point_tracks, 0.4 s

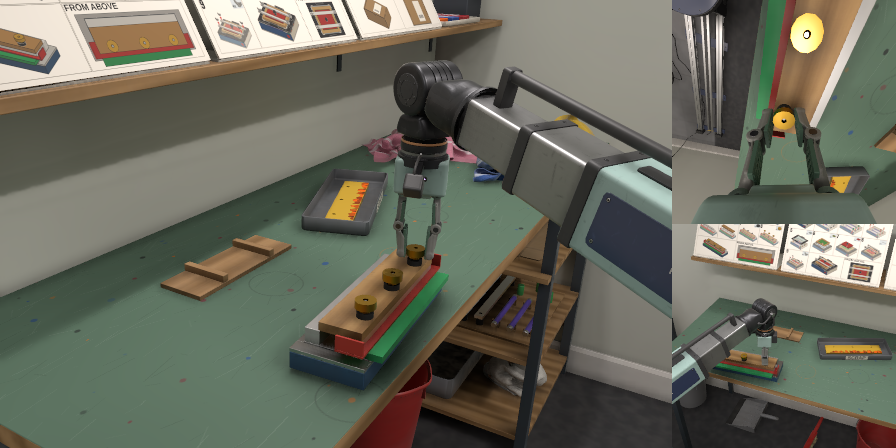R 116 32 967, -3 93 36, -98 -10 17, 27. Base. Camera 469, 3 -93 -36
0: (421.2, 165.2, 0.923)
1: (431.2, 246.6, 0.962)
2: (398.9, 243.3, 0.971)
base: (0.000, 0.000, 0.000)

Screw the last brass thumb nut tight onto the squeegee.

0: (422.0, 165.3, 0.923)
1: (420.6, 250.6, 0.948)
2: (409.7, 239.6, 0.985)
